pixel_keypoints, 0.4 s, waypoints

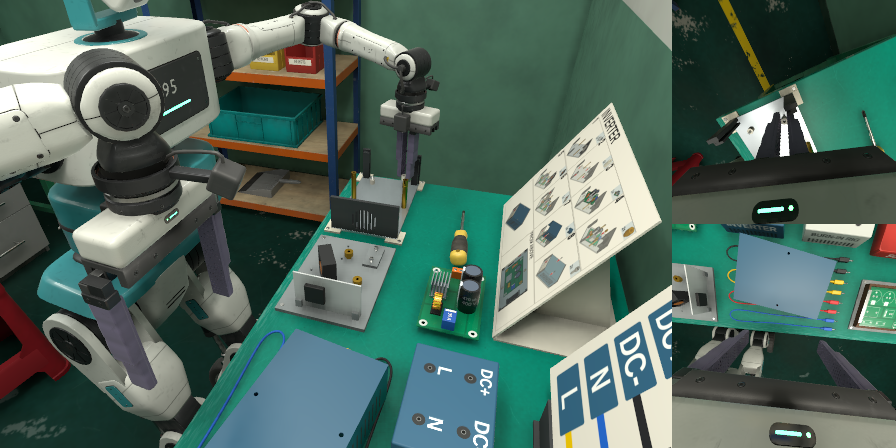R -165 112 497, 3 82 57, -37 54 -76, 128. L 171 -128 1109, 3 82 57, 82 31 -49, 12. Base. Camera 579, -3 -82 -57

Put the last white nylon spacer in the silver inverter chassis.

R323520501 L570358505572428507563425503 B500500500
